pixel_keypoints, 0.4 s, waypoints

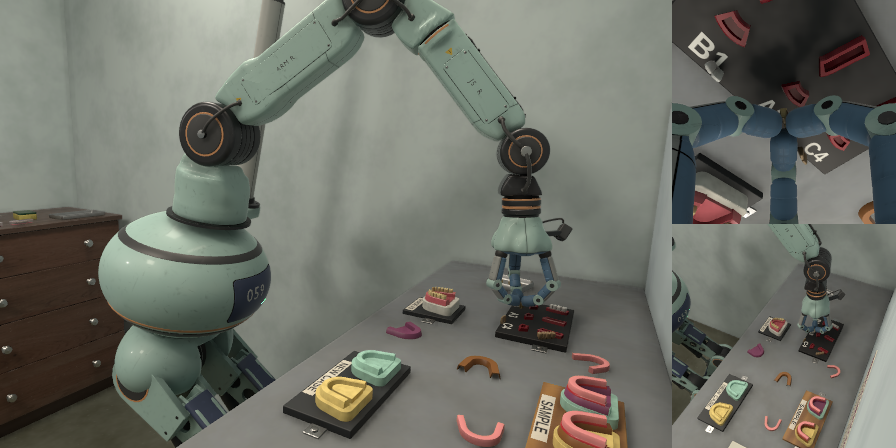R 307 134 752, 3 99 12, -19 12 -97, 4, tips 0 -10 133, 9 5 133, -8 5 132. Base. Camera 1008, 2 -99 -16

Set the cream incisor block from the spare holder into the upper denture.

R641482515638584518641588524t500502499i497498498m502499499
